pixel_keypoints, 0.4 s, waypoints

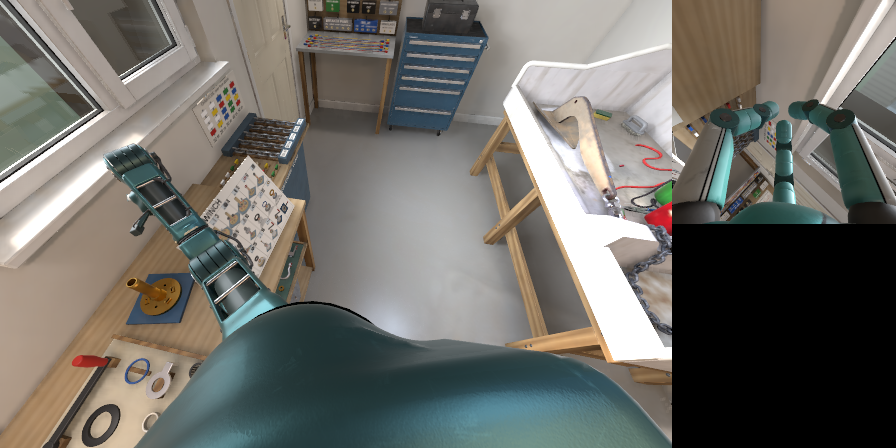R -522 -77 643, -66 -7 75, -41 -80 -44, 13, tips 0 -15 153, 13 7 152, -13 7 152. Base. Camera 832, 0 -56 -83

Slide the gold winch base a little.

R323457500324469499310452487t500500500i500500500m501500500 B500500500
